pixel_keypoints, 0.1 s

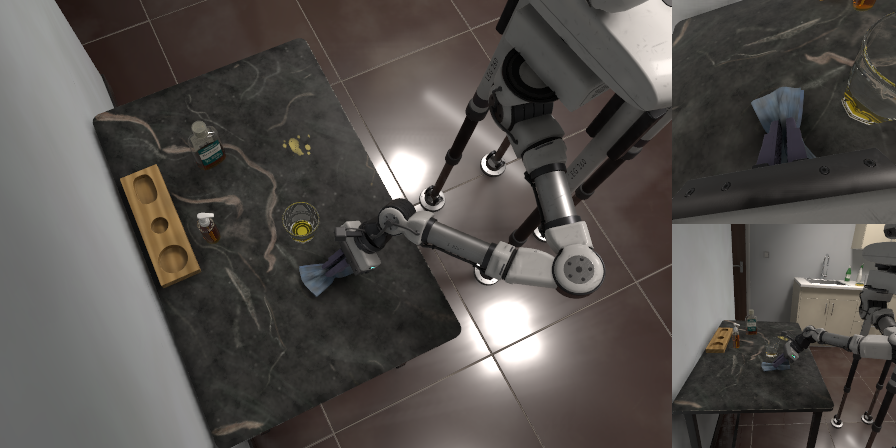R -14 102 1380, -63 53 57, -43 -85 31, 9. Base. Camera 2102, 2 -34 -94

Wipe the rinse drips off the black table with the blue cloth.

R532502513501548514496537513 B500500500
